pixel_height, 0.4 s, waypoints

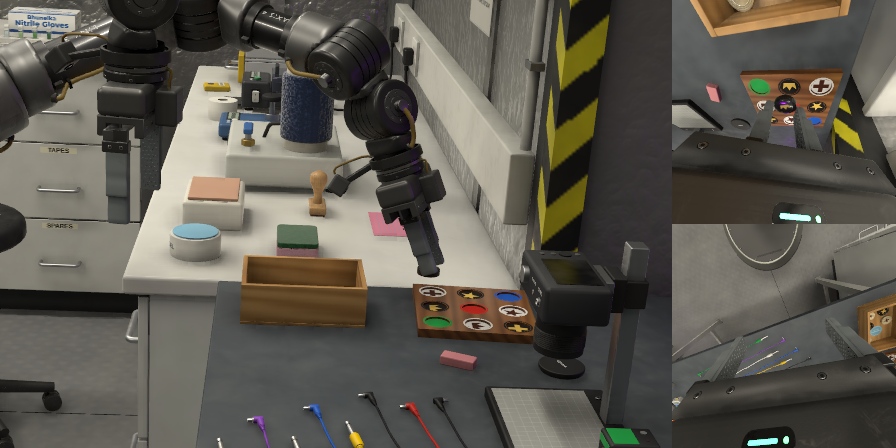R -186 345 1104, 0 100 0, 10 0 99, 110. L 154 500 1378, 38 92 -13, 31 1 95, 29. Camera 576, 2 31 95, 100 -6 0

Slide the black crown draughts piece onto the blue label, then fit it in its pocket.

R135193231500500500500 L437288038500501499495
